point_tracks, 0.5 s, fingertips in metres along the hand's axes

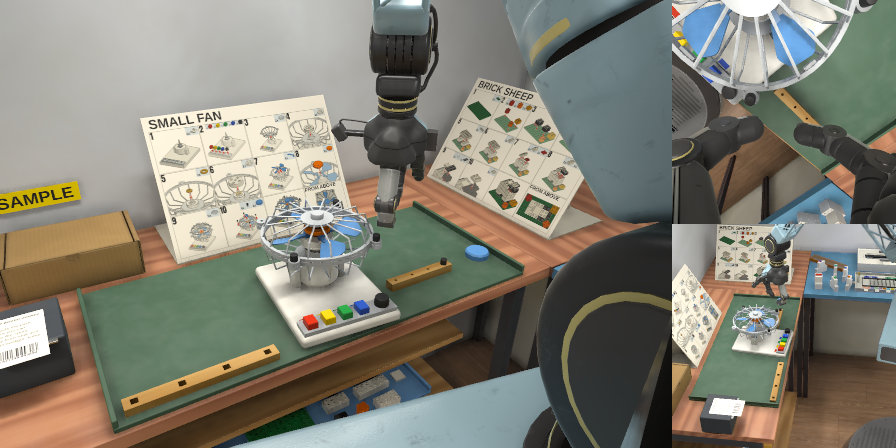R 95 -23 895, 1 84 54, 26 -53 81, 28, tips 0 -32 165, 30 124 157, 0 19 160, -30 123 159. Camera 566, 1 -89 -46
0: (394.2, 144.9, 0.830)
1: (388.1, 216.6, 0.876)
2: (393.0, 202.4, 0.915)
3 thumb: (0.000, -0.032, 0.165)
4 index: (0.030, 0.124, 0.157)
5 middle: (0.000, 0.019, 0.160)
6 ring: (-0.030, 0.123, 0.159)

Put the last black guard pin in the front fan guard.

0: (442.1, 151.8, 0.889)
1: (434.3, 217.3, 0.938)
2: (436.5, 206.6, 0.969)
3 thumb: (0.000, -0.022, 0.158)
4 index: (0.030, 0.124, 0.158)
5 middle: (0.000, 0.020, 0.161)
6 ring: (-0.030, 0.125, 0.157)
